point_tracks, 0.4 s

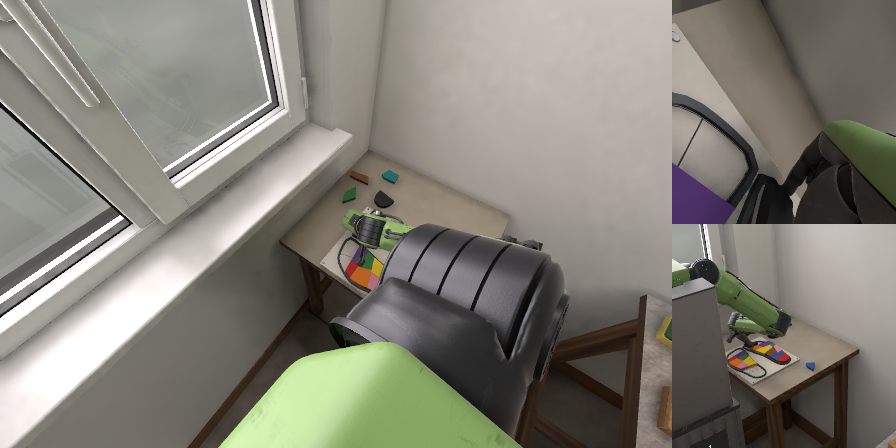R 84 20 847, 42 21 88, -74 -48 47, 27, tips 12 18 124, 15 77 125, 6 43 69, -10 41 60. Base. Head -49 56. Camera 745, 0 -57 -82
0: (347.2, 221.2, 0.741)
1: (367.6, 233.1, 0.836)
2: (355.8, 225.8, 0.858)
3: (0.012, 0.018, 0.124)
4: (0.015, 0.077, 0.125)
5: (0.006, 0.043, 0.069)
6: (-0.010, 0.041, 0.060)
base: (0.000, 0.000, 0.000)
head: (-0.851, 0.969)

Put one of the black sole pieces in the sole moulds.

0: (347.4, 221.1, 0.742)
1: (368.9, 233.7, 0.835)
2: (354.8, 225.0, 0.861)
3: (0.013, 0.011, 0.124)
4: (0.015, 0.081, 0.125)
5: (0.006, 0.043, 0.073)
6: (-0.010, 0.040, 0.064)
